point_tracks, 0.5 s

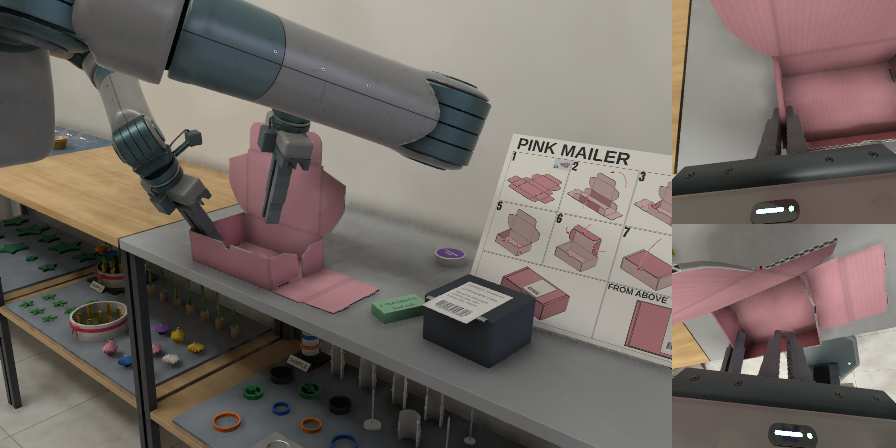R -113 -18 1170, -23 85 47, 32 52 -79, 11. L -239 29 1298, 35 65 68, 76 22 -61, 9. Base. Camera 492, 1 -94 -33
0: (283.6, 150.5, 1.114)
1: (268.1, 208.0, 1.182)
2: (272.4, 217.0, 1.158)
10: (180.1, 196.2, 1.217)
11: (216.5, 239.5, 1.289)
12: (206.9, 236.1, 1.307)
base: (0.000, 0.000, 0.000)

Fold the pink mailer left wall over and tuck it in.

0: (256.4, 148.1, 1.178)
1: (243.7, 205.0, 1.240)
2: (249.9, 210.0, 1.228)
10: (180.0, 196.5, 1.218)
11: (216.1, 239.7, 1.291)
12: (207.2, 236.5, 1.307)
